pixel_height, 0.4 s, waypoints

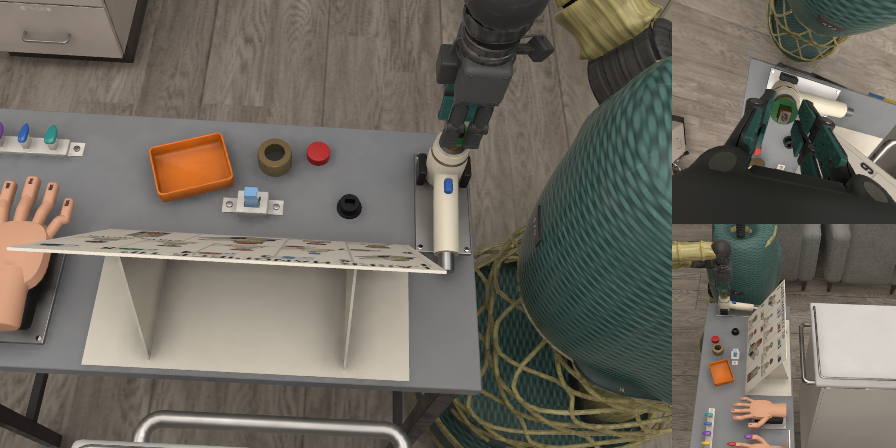R 192 704 512, 0 100 -1, -4 -1 -100, 32. Camera 844, 4 89 45, 100 -4 0

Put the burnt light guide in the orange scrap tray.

R459123140500500500476
